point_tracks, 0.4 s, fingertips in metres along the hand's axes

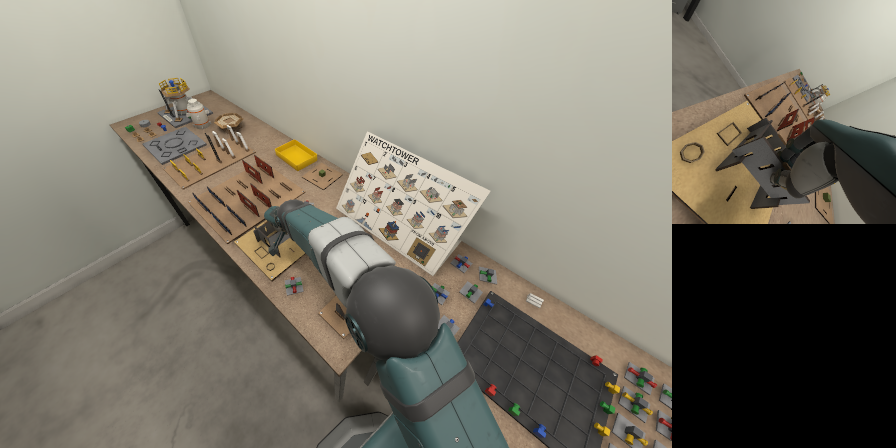R -160 19 813, 12 44 89, -72 -58 39, 0, tips 15 40 123, 24 52 125, 6 52 125. Base. Head 52 50. Camera 732, 0 -64 -77
0: (269.8, 210.3, 0.706)
1: (285.2, 231.1, 0.809)
2: (281.1, 227.3, 0.817)
3 thumb: (0.015, 0.040, 0.123)
4 index: (0.024, 0.052, 0.125)
5 middle: (0.006, 0.052, 0.125)
base: (0.000, 0.000, 0.000)
head: (0.914, 0.874)

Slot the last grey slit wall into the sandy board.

0: (270.2, 212.6, 0.715)
1: (285.4, 232.9, 0.818)
2: (281.3, 229.1, 0.825)
3 thumb: (0.022, 0.081, 0.097)
4 index: (0.017, 0.027, 0.110)
5 middle: (0.004, 0.032, 0.113)
head: (0.912, 0.874)
